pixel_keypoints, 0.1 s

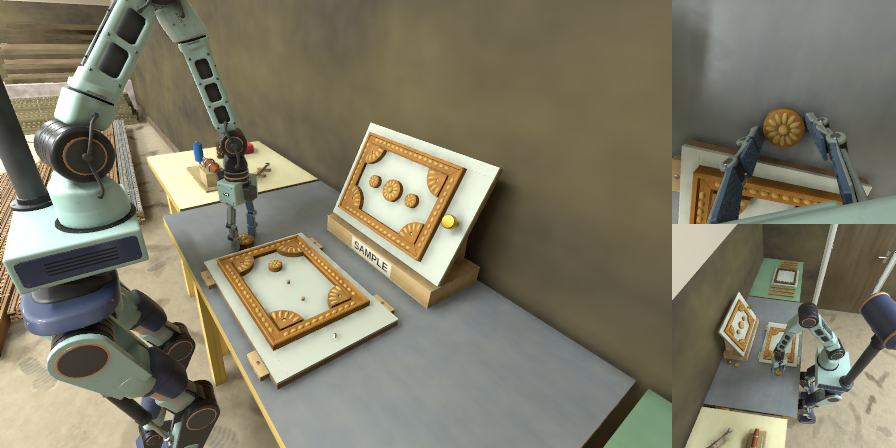R -270 35 1035, -3 87 49, 43 -43 79, 65. Base. Camera 558, 4 -87 -49

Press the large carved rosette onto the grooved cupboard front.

R403461500400524507414509493
